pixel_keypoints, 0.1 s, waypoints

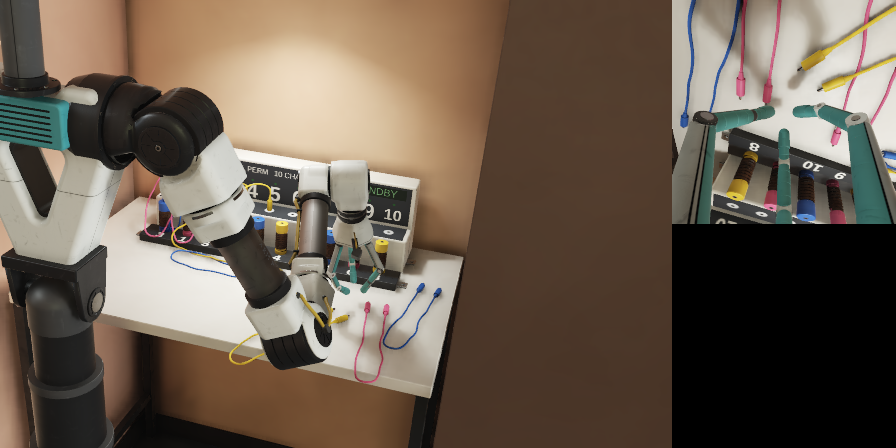R 41 137 1615, 4 76 65, -90 -25 35, 27, tips 0 -20 200, 17 10 200, -17 10 199. Base. Camera 864, 8 -90 -43

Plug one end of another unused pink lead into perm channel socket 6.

R528538492539601494515595489t500500499i500500500m500500501 B500500500
